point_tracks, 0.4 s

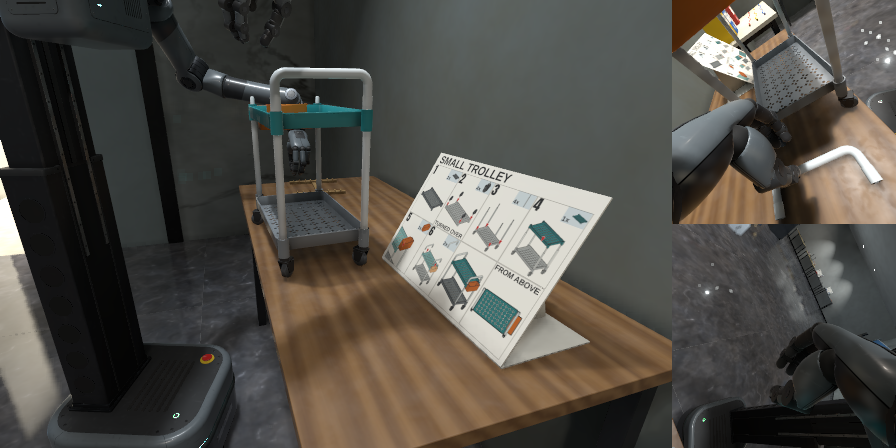R -127 -296 572, -30 83 47, -70 14 -70, 25, tips 17 26 123, 25 68 124, 6 68 124, -13 41 67. L -145 -192 1286, -10 94 34, -41 -35 84, 36, tips 17 -21 123, 26 -73 124, 6 -73 124, -13 -41 67. Base. Camera 413, 0 -94 -35
0: (270.3, -58.3, 0.516)
1: (265.6, 36.3, 0.588)
2: (240.7, 29.8, 0.556)
3: (0.017, 0.026, 0.123)
4: (0.025, 0.068, 0.124)
5: (0.006, 0.068, 0.124)
6: (-0.013, 0.041, 0.067)
10: (296.1, 133.6, 1.245)
11: (291.3, 166.6, 1.309)
12: (296.3, 170.2, 1.263)
13: (0.017, -0.021, 0.123)
14: (0.026, -0.073, 0.124)
15: (0.006, -0.073, 0.124)
16: (-0.013, -0.041, 0.067)
base: (0.000, 0.000, 0.000)

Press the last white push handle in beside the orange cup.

0: (270.5, -58.2, 0.516)
1: (265.6, 36.3, 0.588)
2: (240.8, 29.9, 0.556)
3: (0.017, 0.027, 0.123)
4: (0.025, 0.067, 0.124)
10: (295.3, 150.1, 1.244)
11: (294.4, 182.2, 1.313)
12: (298.0, 186.4, 1.265)
13: (0.017, -0.020, 0.123)
14: (0.026, -0.072, 0.124)
